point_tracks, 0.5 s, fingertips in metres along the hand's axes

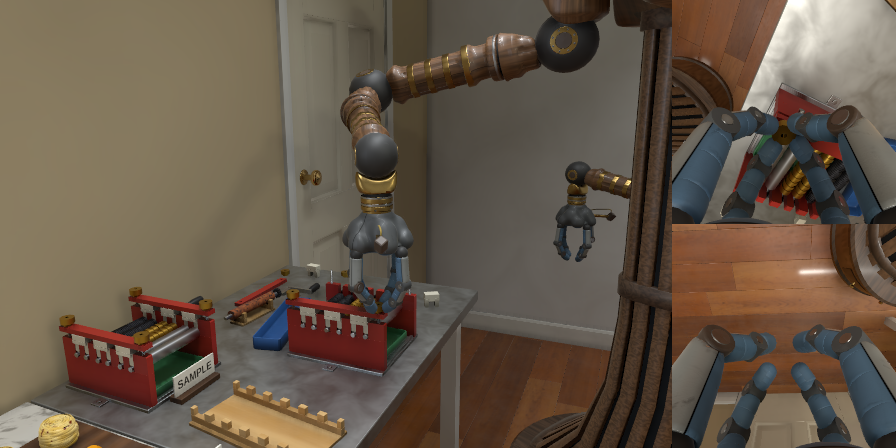R 819 106 1958, 4 97 24, -96 10 -25, 31, tips 0 -25 178, 26 0 179, 0 26 178, -26 0 179. L 82 150 1090, 3 97 22, -71 18 -68, 19, tips 0 19 178, 19 -3 177, -3 -20 177, -20 2 177. Base. Camera 1309, -3 -97 -23
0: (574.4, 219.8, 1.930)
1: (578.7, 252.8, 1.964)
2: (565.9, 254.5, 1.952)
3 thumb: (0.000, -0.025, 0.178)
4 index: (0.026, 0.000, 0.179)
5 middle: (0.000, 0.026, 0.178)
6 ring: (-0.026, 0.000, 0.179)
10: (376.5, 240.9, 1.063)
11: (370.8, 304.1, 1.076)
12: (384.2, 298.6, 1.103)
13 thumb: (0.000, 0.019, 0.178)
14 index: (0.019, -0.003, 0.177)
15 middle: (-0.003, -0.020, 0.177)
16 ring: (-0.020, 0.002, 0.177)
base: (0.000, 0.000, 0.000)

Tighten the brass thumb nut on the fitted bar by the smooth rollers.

0: (574.6, 219.9, 1.930)
1: (578.8, 252.9, 1.965)
2: (566.0, 254.5, 1.952)
3 thumb: (0.000, -0.026, 0.178)
4 index: (0.027, 0.000, 0.179)
5 middle: (0.000, 0.025, 0.178)
10: (376.5, 239.8, 1.063)
11: (371.1, 300.2, 1.091)
12: (383.7, 300.3, 1.088)
13 thumb: (0.000, 0.005, 0.169)
14 index: (0.000, 0.004, 0.165)
15 middle: (0.003, 0.001, 0.164)
16 ring: (0.001, -0.003, 0.165)
